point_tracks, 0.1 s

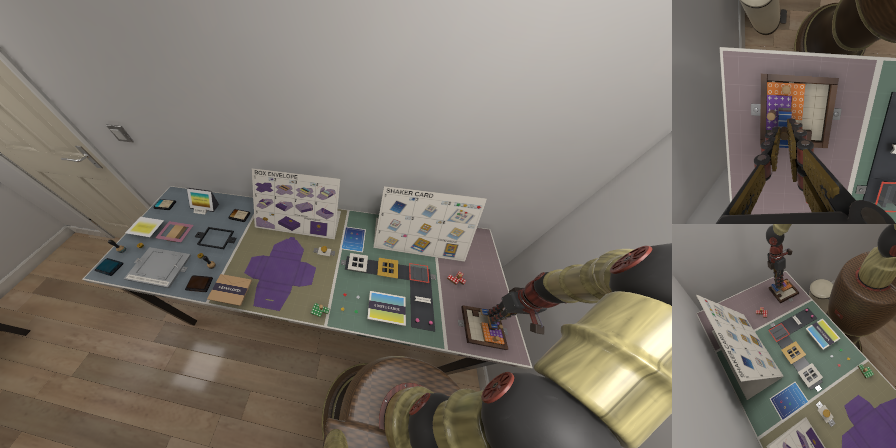R 590 342 823, 0 62 79, -100 -6 5, 11. Base. Camera 926, 0 -62 -79
0: (516.2, 305.3, 0.729)
1: (499.9, 316.3, 0.823)
2: (491.1, 315.6, 0.824)
base: (0.000, 0.000, 0.000)

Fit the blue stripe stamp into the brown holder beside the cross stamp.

0: (516.1, 305.7, 0.729)
1: (498.3, 316.5, 0.823)
2: (492.6, 316.0, 0.824)
